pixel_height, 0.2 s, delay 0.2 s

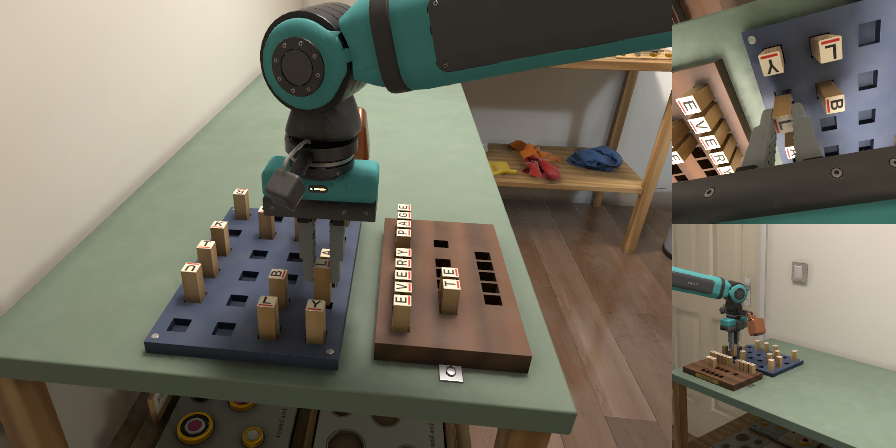R -13 318 472, 0 100 0, -99 0 12, 17. Camera 371, 0 49 87, 100 -1 0

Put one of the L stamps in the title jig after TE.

R366219107500500500483
